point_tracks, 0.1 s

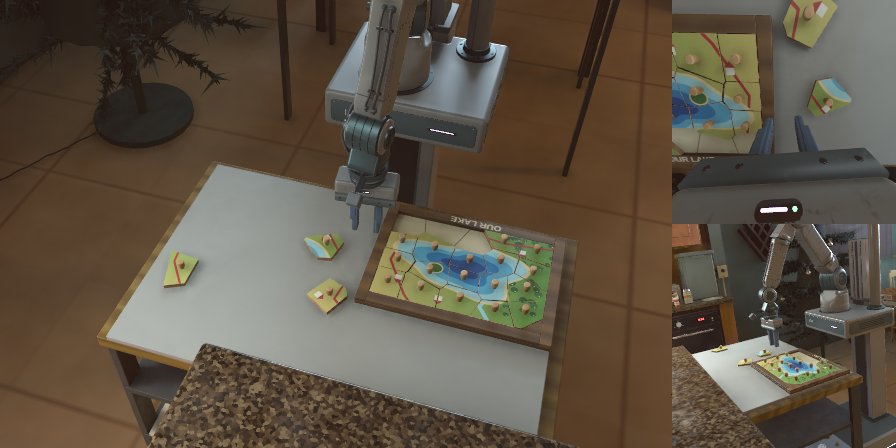R 57 0 1393, 1 69 72, -98 -14 15, 30. Base. Camera 1864, 0 -69 -72
0: (366.7, 176.2, 1.306)
1: (378.2, 224.8, 1.389)
2: (352.2, 221.1, 1.396)
base: (0.000, 0.000, 0.000)

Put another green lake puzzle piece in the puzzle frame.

0: (336.5, 180.7, 1.314)
1: (349.7, 228.7, 1.397)
2: (324.0, 225.0, 1.404)
